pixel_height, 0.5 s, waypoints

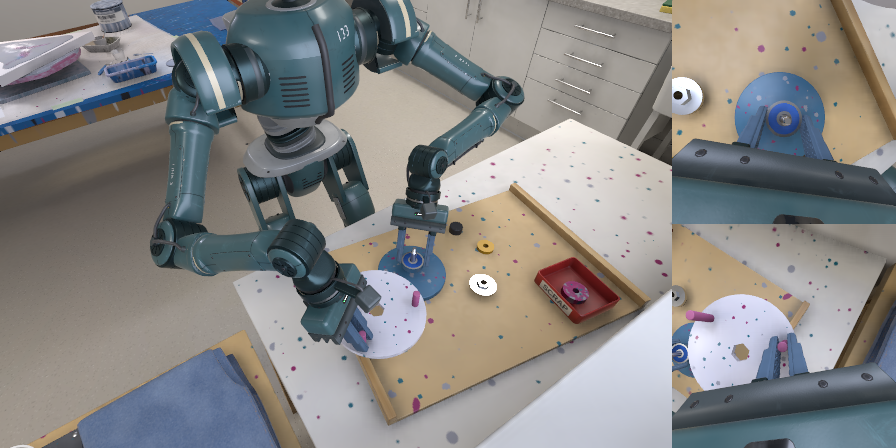R 6 568 295, 39 91 -16, -39 1 -92, 12. L 125 656 526, -13 89 -44, -96 1 29, 46. Base. Camera 722, -5 72 70, 100 6 0

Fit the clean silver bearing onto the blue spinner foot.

R361337155500500500488 L412258062500500500515 B500500500
